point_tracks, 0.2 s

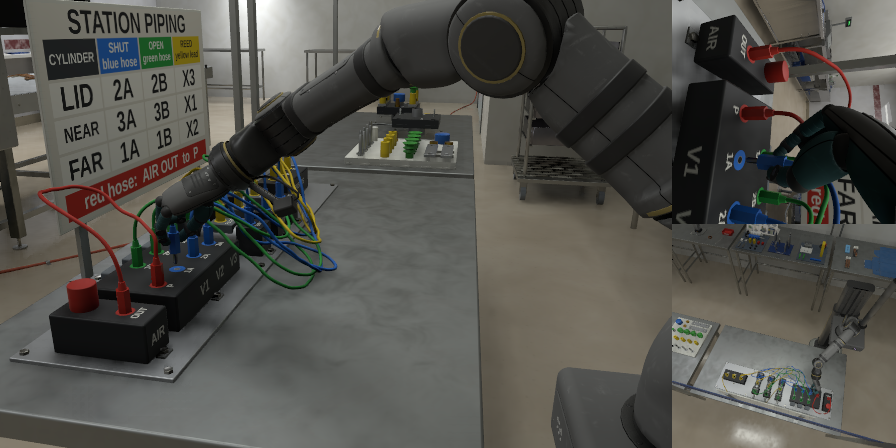R -212 18 777, -36 64 67, -84 8 -53, 2, tips 9 30 104, 14 51 105, 6 38 52. Base. Camera 357, 0 -95 -31
0: (192.7, 173.2, 0.697)
1: (182.6, 236.1, 0.783)
2: (166.0, 237.6, 0.772)
3: (0.009, 0.030, 0.104)
4: (0.014, 0.051, 0.105)
5: (0.006, 0.038, 0.052)
base: (0.000, 0.000, 0.000)

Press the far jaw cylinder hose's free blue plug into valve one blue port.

0: (193.8, 175.9, 0.698)
1: (182.8, 238.5, 0.784)
2: (167.8, 239.9, 0.773)
3: (0.012, 0.040, 0.101)
4: (0.015, 0.041, 0.102)
